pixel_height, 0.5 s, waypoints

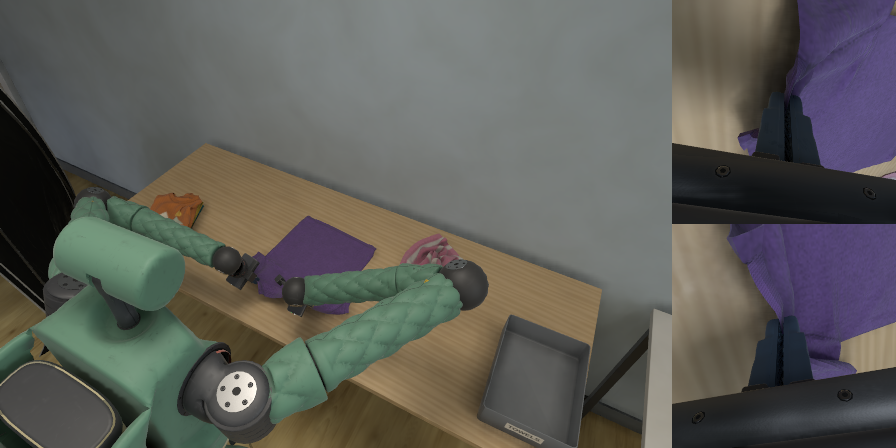R -91 1259 912, 7 88 47, 41 -45 79, 3. L -276 1265 1011, 27 90 35, 54 -44 72, 3. Base. Camera 1332, 1 70 72, 100 -1 0

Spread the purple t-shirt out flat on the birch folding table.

R299316037517491492499 L250291036517511497499 B500500500
